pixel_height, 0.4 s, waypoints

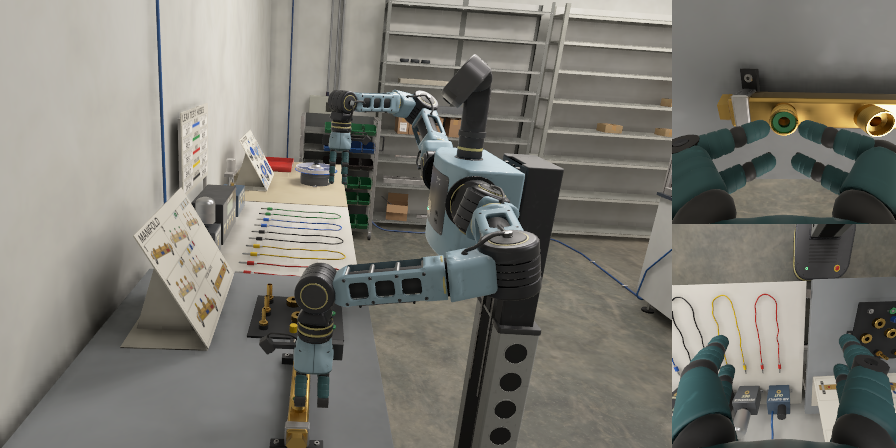R 28 339 1576, 0 100 0, 0 0 -100, 112, tips 19 -66 131, 19 66 131, -19 66 131, -19 -66 131. L -7 576 779, 0 100 0, -3 0 100, 24, tips 19 20 109, 19 -20 109, -19 -15 109, -19 15 109. Base. Camera 639, 2 30 95, 100 -7 0

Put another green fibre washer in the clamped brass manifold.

R337174300500500500500 L309402064500500500496t500498500i500502500m500497500r500503500 B500500500
